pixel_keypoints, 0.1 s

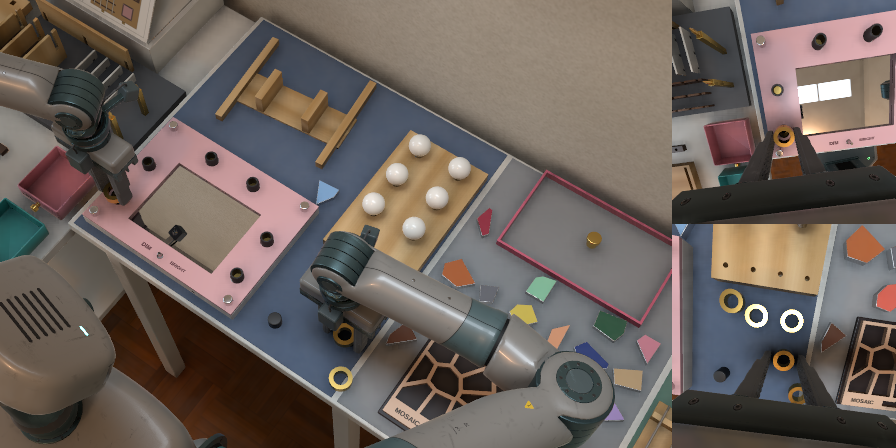R 14 175 1527, 2 47 88, 82 50 -28, 48. L -370 -58 1606, 1 47 88, 82 50 -28, 36. Base. Camera 2226, -2 -47 -88

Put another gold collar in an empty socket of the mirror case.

R508618500495649498521674502 L263390500290459501267436500 B500500500
